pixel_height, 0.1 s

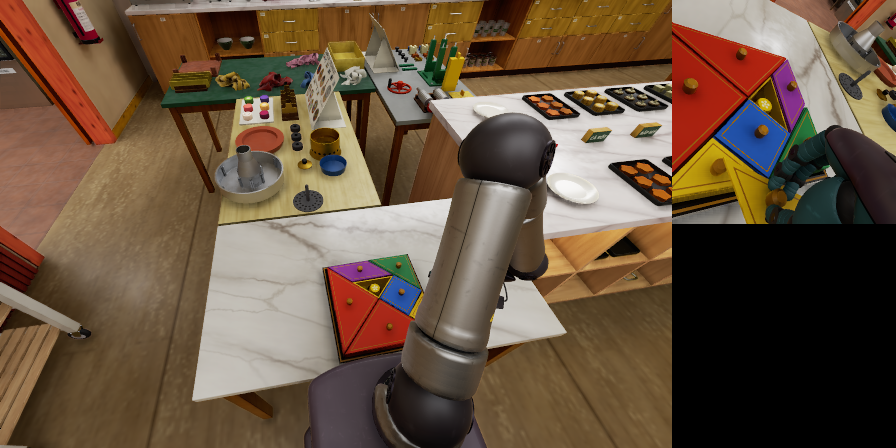R 296 705 361, 0 100 0, -87 0 50, 10, tips 15 34 124, 24 59 125, 6 58 125, -10 40 58, -21 41 53. Base. Camera 826, 0 76 65, 100 0 0

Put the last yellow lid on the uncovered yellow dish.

R421283121501533500490t501510497i499494499m500495498r500501498l500500500 B500500500
